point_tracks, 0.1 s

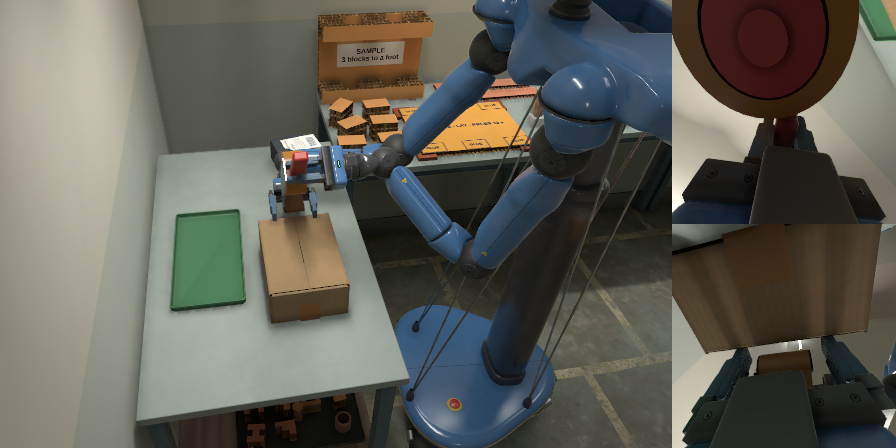R -108 -28 1434, 15 68 -72, 99 -8 13, 94. L -102 -120 1276, -98 12 -17, 15 96 -22, 26. Base. Camera 1048, 3 -75 -66
0: (289.5, 183.3, 1.520)
1: (271.7, 213.8, 1.426)
2: (315.2, 210.6, 1.441)
10: (341.4, 166.2, 1.297)
11: (292.2, 180.7, 1.271)
12: (289.5, 161.9, 1.282)
base: (0.000, 0.000, 0.000)

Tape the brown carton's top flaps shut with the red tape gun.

0: (289.1, 185.6, 1.525)
1: (271.4, 217.6, 1.434)
2: (314.9, 214.4, 1.450)
10: (338.0, 166.6, 1.322)
11: (289.0, 175.3, 1.298)
12: (287.8, 167.7, 1.305)
